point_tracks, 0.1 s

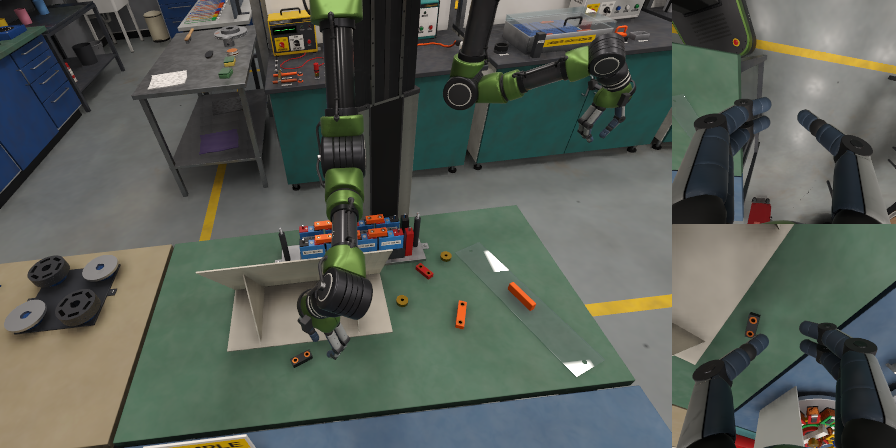R -26 258 815, 7 74 67, 79 36 -49, 34, tips 0 -26 145, 12 25 146, -12 25 146. L 733 -254 1054, 7 72 69, 99 -16 7, 29, tips 0 24 145, 12 -22 146, -12 -22 146. Base. Camera 859, -7 -72 -69
0: (317.5, 308.8, 0.735)
1: (313.8, 335.1, 0.828)
2: (332.9, 347.8, 0.801)
3: (0.000, -0.026, 0.145)
4: (0.012, 0.025, 0.146)
5: (-0.012, 0.025, 0.146)
10: (613.8, 91.9, 0.972)
11: (603.2, 131.8, 1.056)
12: (586.9, 134.2, 1.053)
13: (0.000, 0.024, 0.145)
14: (0.012, -0.022, 0.146)
15: (-0.012, -0.022, 0.146)
base: (0.000, 0.000, 0.000)

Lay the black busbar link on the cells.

0: (300.0, 312.3, 0.755)
1: (300.2, 335.4, 0.852)
2: (314.3, 351.8, 0.819)
4: (0.012, 0.025, 0.147)
10: (613.7, 91.9, 0.972)
11: (603.2, 131.7, 1.056)
12: (586.8, 134.2, 1.053)
15: (-0.012, -0.023, 0.146)
